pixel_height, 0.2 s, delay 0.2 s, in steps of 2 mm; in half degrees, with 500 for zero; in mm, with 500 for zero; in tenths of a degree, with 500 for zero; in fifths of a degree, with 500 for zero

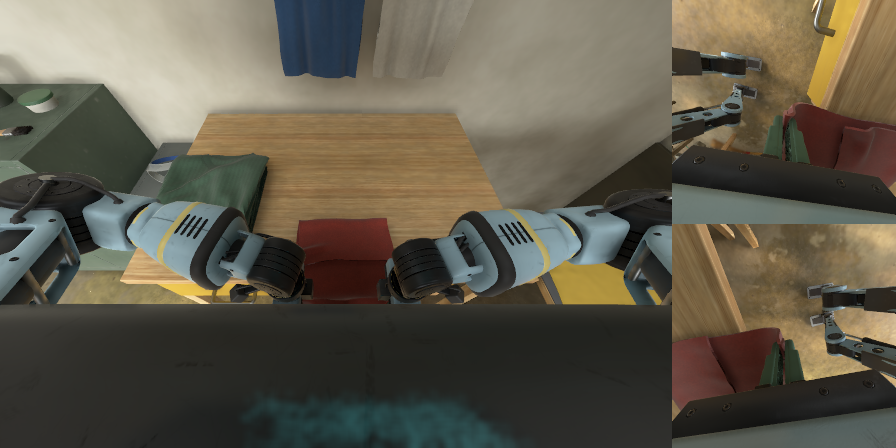R 126 527 126, 0 100 0, 0 0 -100, 5. L -91 530 128, -1 100 0, 0 0 100, 6. Base. Head 0 57. Camera 1352, 0 84 54, 100 0 0

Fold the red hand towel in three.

R391280429485500500495 L295281428486500500501
